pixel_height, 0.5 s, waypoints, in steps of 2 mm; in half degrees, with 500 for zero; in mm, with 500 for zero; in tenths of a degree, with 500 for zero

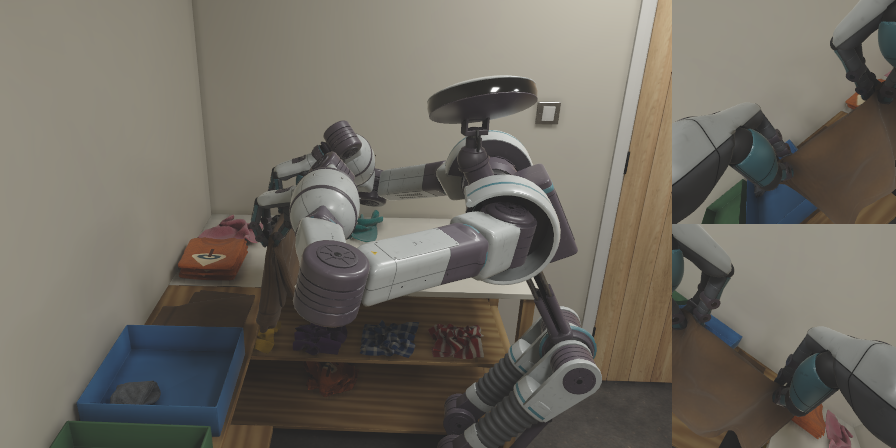R -152 660 1613, -25 97 3, -97 -25 -2, 2, tips 23 37 153, 30 59 154, 6 62 155. L -171 664 1417, -25 97 4, 94 25 -23, 0, tips 21 -40 153, 31 -61 154, 5 -60 154. Base. Camera 1815, 0 41 91, 100 0 0

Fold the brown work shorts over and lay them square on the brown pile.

R282205578500500499498t501534488i498480490m501489493 L268236576500500499500t504466487i498521490m502508494 B502498526
